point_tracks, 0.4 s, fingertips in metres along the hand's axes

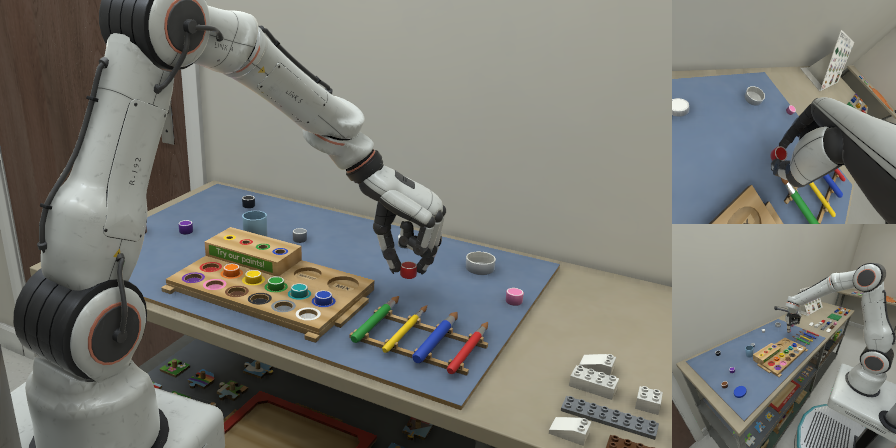R 130 69 1328, 0 91 41, 100 3 -7, 10, tips 21 43 176, 22 89 178, 10 62 93, -14 58 83, -30 58 75. Base. Camera 677, 1 -91 -41
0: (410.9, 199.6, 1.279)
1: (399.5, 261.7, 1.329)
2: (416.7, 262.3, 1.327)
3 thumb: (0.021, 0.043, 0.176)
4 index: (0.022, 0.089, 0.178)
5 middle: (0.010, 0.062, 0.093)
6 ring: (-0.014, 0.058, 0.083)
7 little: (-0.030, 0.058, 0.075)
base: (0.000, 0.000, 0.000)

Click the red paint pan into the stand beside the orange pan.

0: (357.3, 184.1, 1.288)
1: (350.3, 246.6, 1.337)
2: (361.4, 247.1, 1.336)
3 thumb: (0.023, 0.058, 0.172)
4 index: (0.024, 0.075, 0.174)
5 middle: (0.009, 0.063, 0.089)
6 ring: (-0.014, 0.060, 0.080)
7 little: (-0.030, 0.059, 0.073)
